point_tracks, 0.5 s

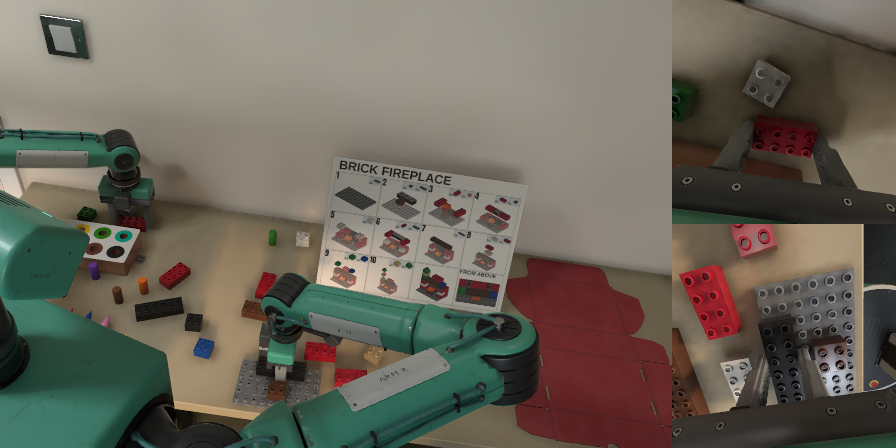R -104 277 1136, -11 71 69, -10 68 -72, 30. L -483 -6 1384, -11 72 68, 99 8 8, 62. Base. Camera 1012, 11 -72 -68
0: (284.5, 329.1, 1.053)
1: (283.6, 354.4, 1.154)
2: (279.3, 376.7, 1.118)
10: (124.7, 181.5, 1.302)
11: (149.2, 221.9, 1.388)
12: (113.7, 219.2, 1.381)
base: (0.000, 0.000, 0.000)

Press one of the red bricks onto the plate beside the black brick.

0: (284.4, 332.8, 1.061)
1: (282.5, 365.0, 1.150)
2: (280.8, 373.7, 1.136)
10: (125.2, 181.5, 1.303)
11: (147.5, 221.6, 1.388)
12: (116.2, 219.3, 1.382)
